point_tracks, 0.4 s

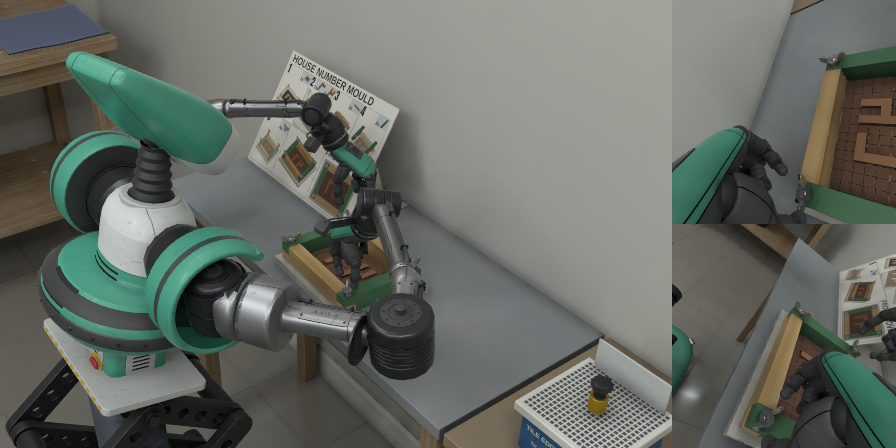R 21 99 1659, 4 89 46, -45 -39 80, 25, tips 15 19 125, 15 74 125, 6 44 74, -10 40 66, -21 39 59. L 38 -47 1879, -10 82 57, -97 -21 13, 25, tips 15 -19 125, 15 -74 125, 6 -44 74, -10 -40 66, -21 -39 59. Base. Camera 1089, 0 -84 -55
0: (343.8, 219.2, 1.604)
1: (351.7, 280.2, 1.641)
2: (340.7, 269.7, 1.677)
3: (0.015, 0.019, 0.125)
4: (0.015, 0.074, 0.125)
5: (0.006, 0.044, 0.074)
6: (-0.010, 0.040, 0.066)
7: (-0.021, 0.039, 0.059)
10: (358.9, 153.4, 1.811)
11: (342.4, 199.0, 1.882)
12: (362.4, 203.3, 1.876)
13: (0.015, -0.019, 0.125)
14: (0.015, -0.074, 0.125)
15: (0.006, -0.044, 0.074)
16: (-0.010, -0.040, 0.066)
17: (-0.021, -0.039, 0.059)
base: (0.000, 0.000, 0.000)

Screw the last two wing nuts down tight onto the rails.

0: (343.8, 219.3, 1.604)
1: (351.5, 279.4, 1.644)
2: (341.3, 270.5, 1.675)
3: (0.015, 0.025, 0.125)
4: (0.015, 0.069, 0.126)
6: (-0.010, 0.041, 0.066)
7: (-0.021, 0.039, 0.060)
10: (359.3, 153.4, 1.811)
11: (343.6, 199.5, 1.881)
12: (361.7, 203.2, 1.876)
13: (0.015, -0.024, 0.125)
14: (0.015, -0.070, 0.125)
